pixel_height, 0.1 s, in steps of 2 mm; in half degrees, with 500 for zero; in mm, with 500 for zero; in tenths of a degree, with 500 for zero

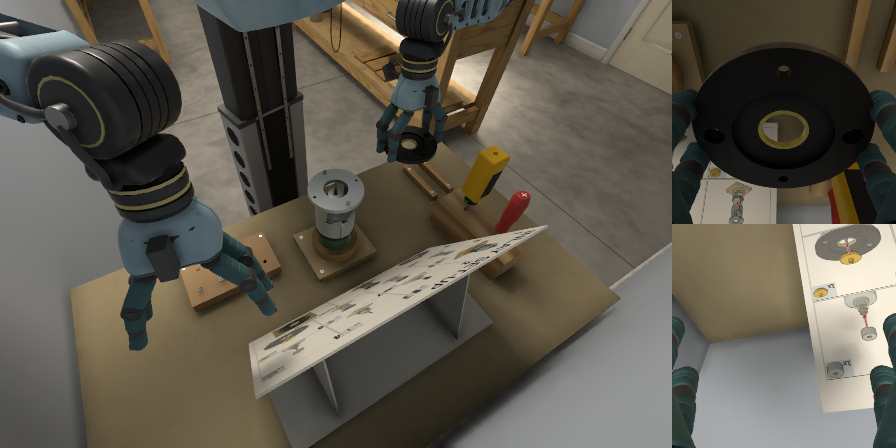R -134 347 145, 8 95 -30, 96 0 28, 112, tips 18 -66 131, 19 66 131, -19 66 131, -19 -66 131. L 155 429 529, 7 99 -12, 87 -1 50, 95, tips 19 55 132, 19 -56 132, -19 -56 132, -19 56 132. Base. Camera 1442, 2 80 60, 100 -2 0

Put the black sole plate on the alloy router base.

R204307548500500500500t500500500i500500500m500501500r500500500 L389141522500500500485t500482502i500527502m500527501r500472502 B500500500
